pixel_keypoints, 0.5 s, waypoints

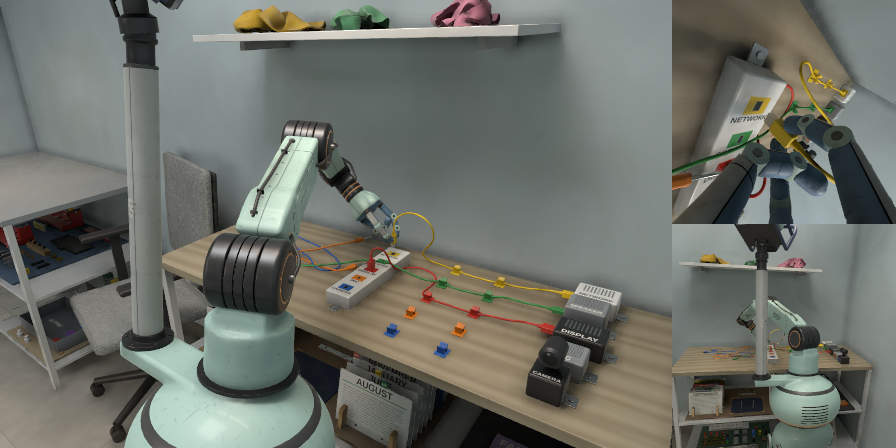R 153 34 1327, 64 75 -19, 49 -58 -65, 21, tips 0 29 102, 13 1 146, -13 1 146. Base. Camera 622, -3 -93 -37

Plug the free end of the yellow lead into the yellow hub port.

R526469500551521497556514504t500499499i484499493m516499493 B500500500
